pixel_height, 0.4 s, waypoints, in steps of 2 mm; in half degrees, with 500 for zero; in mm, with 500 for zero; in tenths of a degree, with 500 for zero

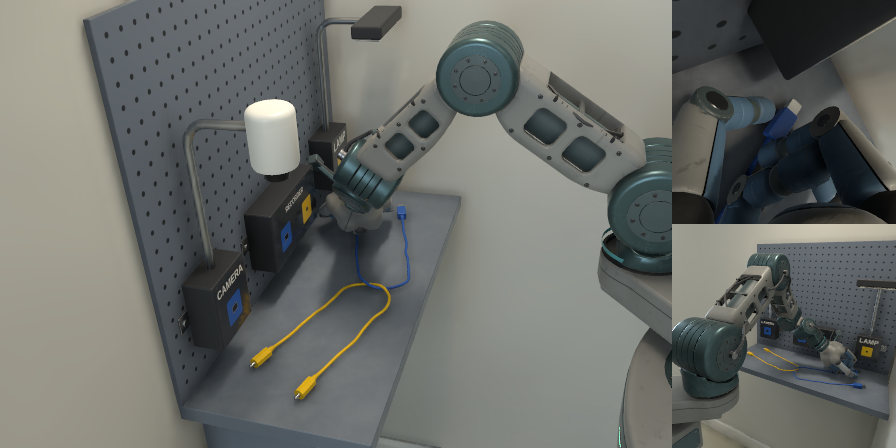R -5 628 1133, -5 63 78, 100 1 6, 24, tips 0 -24 157, -15 0 131, 0 19 157, 23 0 97. Base. Camera 1464, -3 50 87, 100 7 0

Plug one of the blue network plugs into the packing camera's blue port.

R356212417500500500502t500500500i498500497m500501502r501500502
